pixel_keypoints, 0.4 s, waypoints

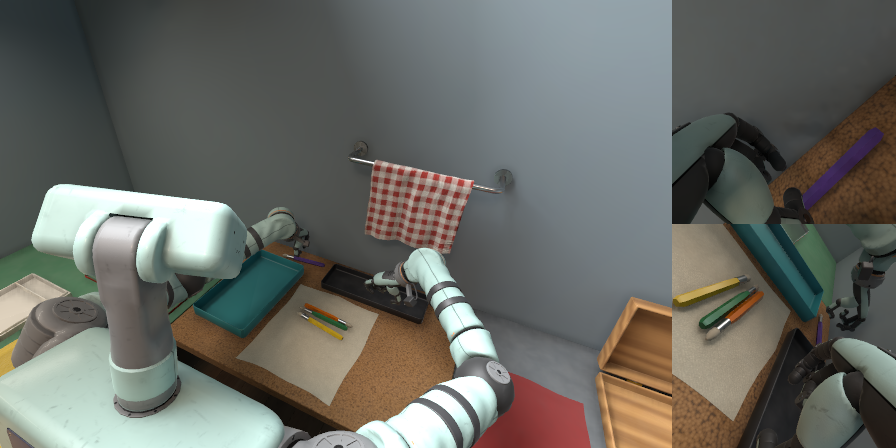R 126 202 941, 3 76 65, -84 -34 43, 30, tips 13 10 91, 13 69 91, 5 36 62. L -114 91 1152, -2 81 58, -34 54 -77, 11, tips 14 -22 89, 15 -54 90, 5 -37 59. Base. Camera 1559, 4 -84 -55

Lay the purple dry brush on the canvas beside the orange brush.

R548565501552614502538604499t500500500i500500500m500500500 L465495500463545496468534503t500502501i499495501m500500504 B500500500
